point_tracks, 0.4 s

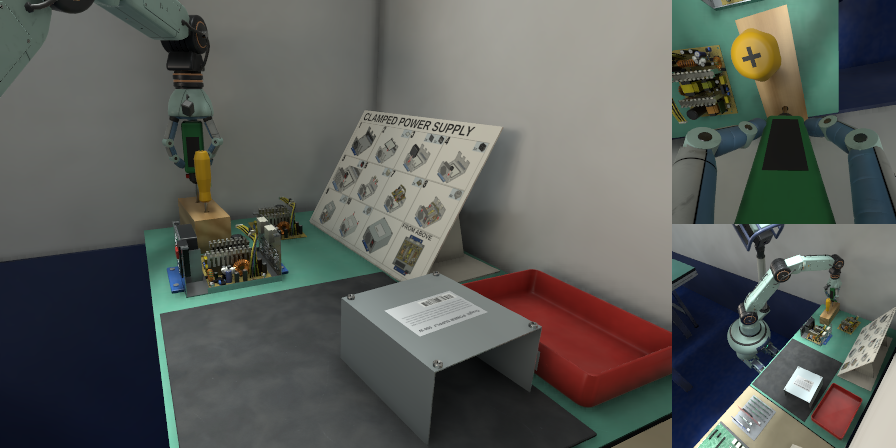R -306 -139 948, -1 95 31, -96 -9 25, 41, tips 0 -28 146, 25 16 146, -23 13 146. Base. Camera 330, 1 -95 -31
0: (189.3, 102.0, 0.911)
1: (206.7, 160.0, 0.941)
2: (182.0, 158.4, 0.956)
3: (0.000, -0.028, 0.146)
4: (0.025, 0.016, 0.146)
5: (-0.023, 0.013, 0.146)
base: (0.000, 0.000, 0.000)

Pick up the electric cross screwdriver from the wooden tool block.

0: (187.5, 82.4, 0.897)
1: (199.8, 142.2, 0.922)
2: (185.8, 140.4, 0.946)
3: (0.000, 0.001, 0.130)
4: (-0.010, -0.009, 0.121)
5: (0.011, -0.006, 0.122)
